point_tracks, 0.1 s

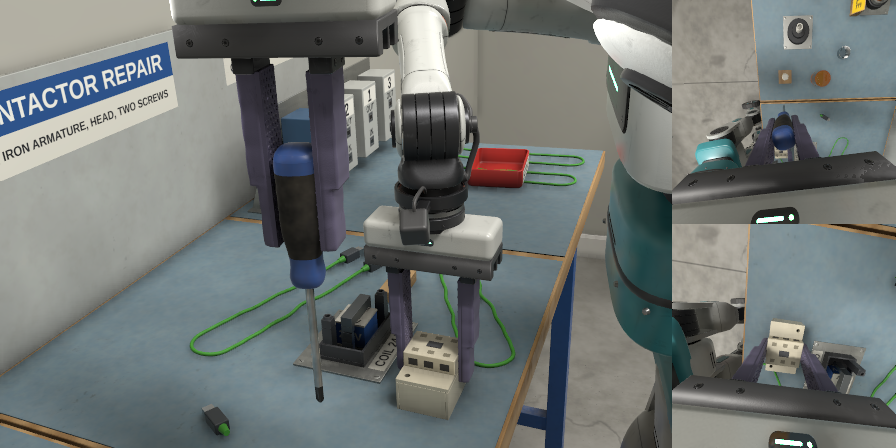R 106 146 756, 8 91 40, -90 -11 42, 56. L -22 2 481, 7 91 40, -95 -6 31, 29. Base. Camera 478, -7 -91 -40
0: (431.7, 259.5, 0.708)
1: (469.1, 366.7, 0.740)
2: (400.8, 353.5, 0.771)
10: (286.1, 46.7, 0.433)
11: (270.1, 223.3, 0.489)
12: (337.3, 228.0, 0.474)
base: (0.000, 0.000, 0.000)

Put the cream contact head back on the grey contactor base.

0: (431.7, 254.9, 0.706)
1: (464.4, 361.7, 0.740)
2: (405.0, 350.4, 0.767)
10: (286.3, 45.6, 0.433)
11: (289.7, 223.8, 0.484)
12: (317.2, 225.7, 0.478)
